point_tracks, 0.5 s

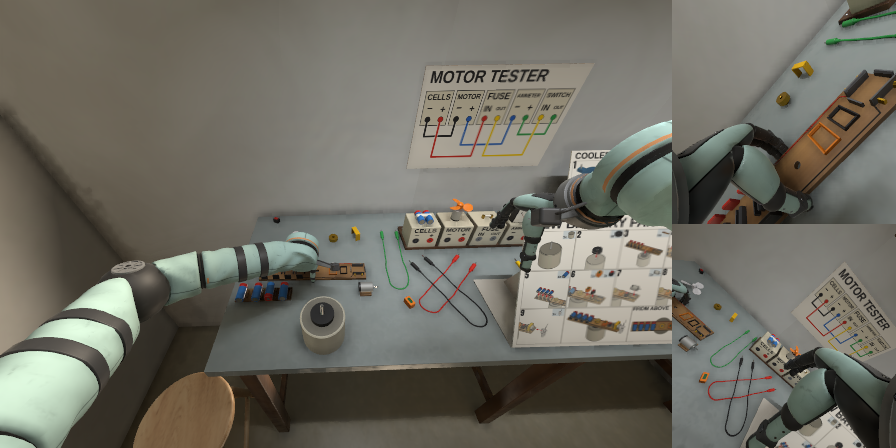R 288 30 401, 1 77 64, 7 -63 77, 81, tips 13 -10 103, 18 89 104, 3 90 105. L -66 136 725, 1 77 64, 1 64 -77, 56, tips 12 -4 104, 18 -73 105, 4 -72 105. Base. Camera 1398, -1 -77 -64
0: (549.4, 176.6, 0.325)
1: (525.2, 264.7, 0.362)
2: (495.8, 222.2, 0.440)
3: (0.013, -0.010, 0.103)
4: (0.018, 0.089, 0.104)
5: (0.003, 0.090, 0.105)
10: (310.0, 239.4, 0.648)
11: (312.2, 278.9, 0.695)
12: (313.6, 259.1, 0.754)
13: (0.012, -0.004, 0.104)
14: (0.018, -0.073, 0.105)
15: (0.004, -0.072, 0.105)
base: (0.000, 0.000, 0.000)

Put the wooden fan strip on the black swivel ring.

0: (549.1, 176.5, 0.325)
1: (525.0, 264.6, 0.362)
2: (495.6, 222.2, 0.440)
10: (309.8, 236.8, 0.642)
11: (312.2, 274.2, 0.697)
12: (313.3, 259.3, 0.741)
13: (0.014, -0.035, 0.100)
14: (0.017, -0.052, 0.103)
15: (0.003, -0.063, 0.104)
